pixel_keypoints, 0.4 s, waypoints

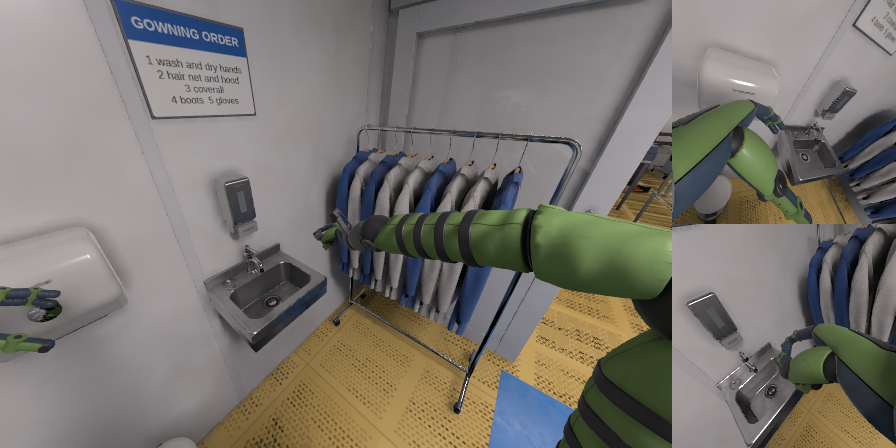R -67 77 657, -73 53 43, 17 -47 86, 0, tips 35 91 108, 30 119 143, 5 30 67. L -444 145 341, 56 26 79, 75 25 -62, 118, tips 15 27 141, 23 -110 144, 6 -110 144. Camera 1650, 0 -88 -47

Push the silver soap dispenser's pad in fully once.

R466527630445551656447544646t500500500i500500500m500499501 L094654498
